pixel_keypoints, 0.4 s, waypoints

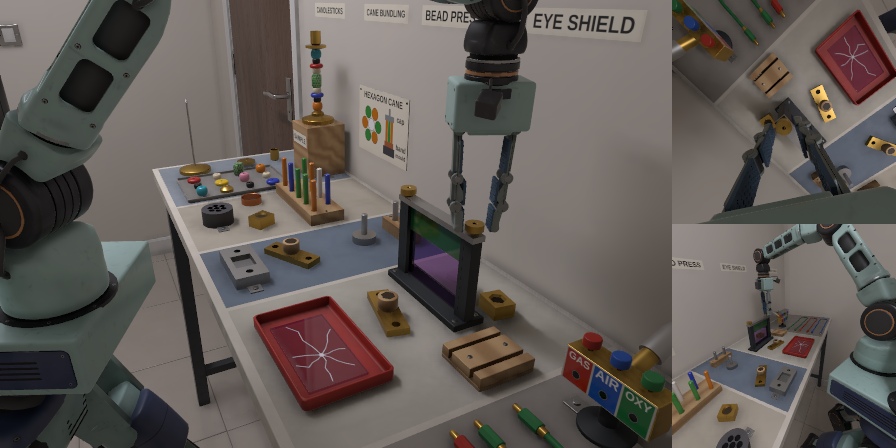R 192 -13 699, 1 91 42, -100 1 2, 35. Base. Camera 461, -1 -91 -41

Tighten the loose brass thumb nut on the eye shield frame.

R647357500652482507624488493 B500500500
